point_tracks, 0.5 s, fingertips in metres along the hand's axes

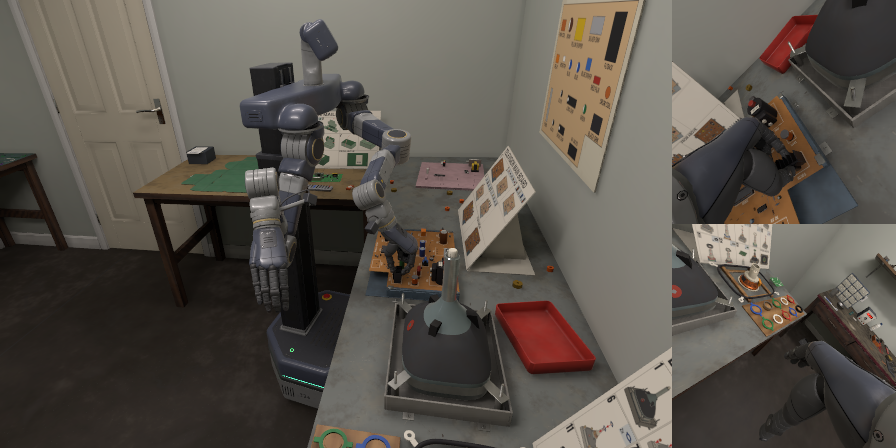R -120 143 881, 6 89 46, 14 45 -88, 96, tips 15 -12 123, 21 106 124, 4 106 125, -13 107 122, -28 104 102. L 176 129 1123, -8 86 50, -97 -18 15, 5, tips 15 -32 123, 16 -60 125, 7 -45 63, -11 -43 56, -22 -42 51. Base. Camera 1443, -6 -89 -46
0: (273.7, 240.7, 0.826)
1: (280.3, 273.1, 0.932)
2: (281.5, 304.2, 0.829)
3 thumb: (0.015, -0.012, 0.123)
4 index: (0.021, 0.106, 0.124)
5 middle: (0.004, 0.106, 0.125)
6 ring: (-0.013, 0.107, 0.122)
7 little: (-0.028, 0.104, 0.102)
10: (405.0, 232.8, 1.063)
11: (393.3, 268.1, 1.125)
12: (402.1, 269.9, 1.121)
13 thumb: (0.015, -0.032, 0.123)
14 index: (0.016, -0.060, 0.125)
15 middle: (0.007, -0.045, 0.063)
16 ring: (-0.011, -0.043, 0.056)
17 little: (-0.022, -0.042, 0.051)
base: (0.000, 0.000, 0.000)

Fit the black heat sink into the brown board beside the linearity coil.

0: (273.8, 241.0, 0.825)
1: (280.3, 273.5, 0.932)
2: (281.5, 304.6, 0.829)
10: (404.8, 236.6, 1.069)
11: (394.0, 271.5, 1.131)
12: (401.0, 273.0, 1.128)
13 thumb: (0.021, -0.071, 0.102)
14 index: (0.024, -0.021, 0.101)
15 middle: (0.007, -0.045, 0.062)
